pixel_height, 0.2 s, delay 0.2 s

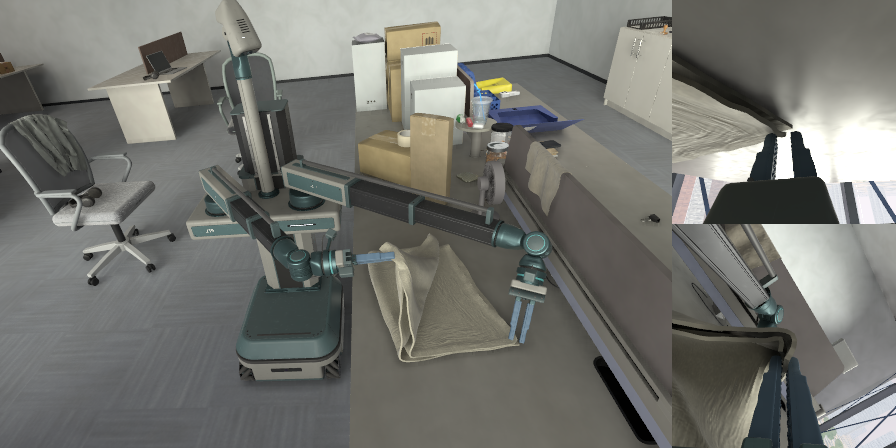R 74 638 840, 100 -5 -4, -6 -79 -61, 5. L 371 824 709, -35 72 -60, 90 7 -43, 13. Camera 848, -6 53 85, 99 10 0

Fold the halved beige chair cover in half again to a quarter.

R389255210500500500495 L527338027496488497499
